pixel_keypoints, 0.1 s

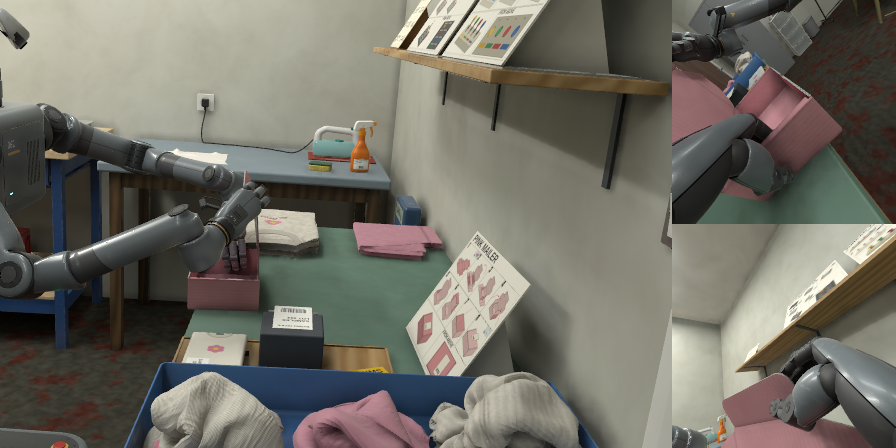R -203 -60 1590, 2 -17 98, 75 -65 -13, 20, tips 17 29 123, 25 67 125, 6 63 124, -14 62 121. L -272 107 1854, 8 98 19, -6 -19 98, 4, tips 16 -42 123, 25 -61 125, 6 -62 123, -14 -62 121. Base. Camera 626, 8 -96 -26

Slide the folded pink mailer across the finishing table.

R400474487397479489421446486t500481500i502517499m500519500r498520500 L391494500395560498396562502t504473487i498519492m500504499r500502499 B500500500
